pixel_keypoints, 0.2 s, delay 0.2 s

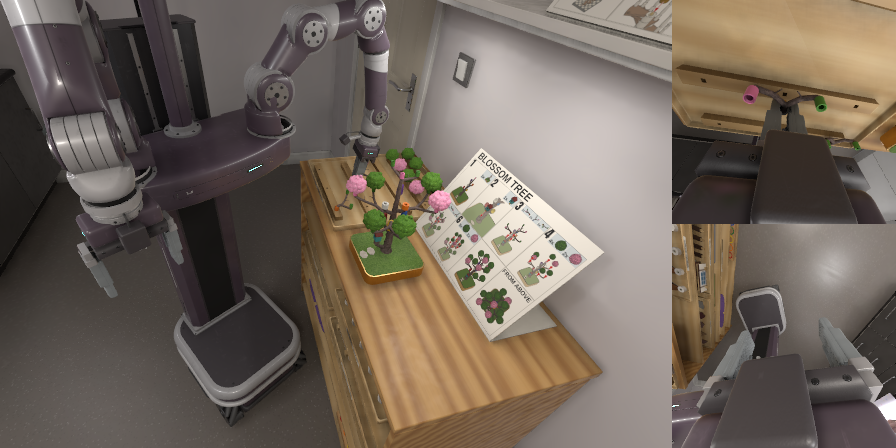R -309 74 554, -6 76 65, -71 42 -56, 94. L 75 -172 1193, -22 77 60, 25 64 -73, 12. Base. Camera 701, 6 -76 -65

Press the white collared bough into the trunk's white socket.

R283480500 L531371481522422487520417480
